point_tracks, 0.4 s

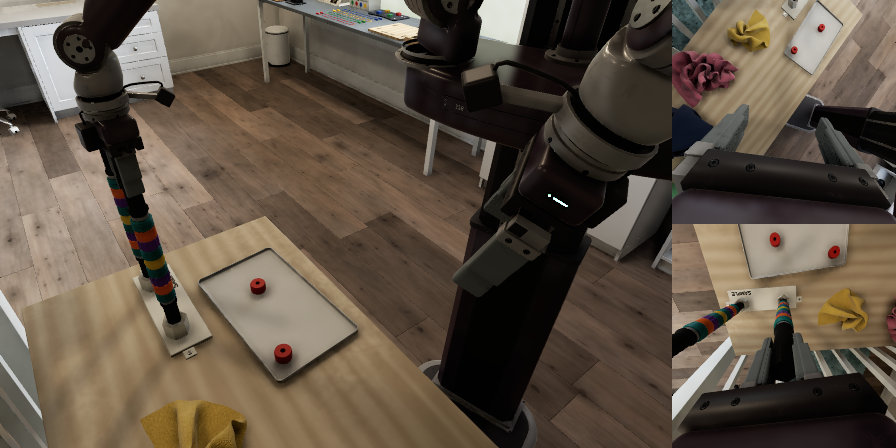R -341 -67 738, 0 81 59, 67 44 -60, 27. L 143 15 417, -29 57 77, 47 -62 63, 94. Base. Camera 763, 0 -80 -60
0: (107.0, 113.7, 0.667)
1: (123.6, 177.5, 0.752)
2: (134.6, 188.3, 0.724)
10: (579.0, 150.1, 0.324)
11: (502.4, 203.3, 0.452)
12: (471.0, 282.3, 0.381)
base: (0.000, 0.000, 0.000)

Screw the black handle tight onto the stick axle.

0: (106.0, 114.2, 0.667)
1: (132.6, 179.8, 0.747)
2: (126.6, 186.1, 0.731)
10: (578.7, 150.2, 0.324)
11: (502.1, 203.4, 0.452)
12: (470.7, 282.3, 0.381)
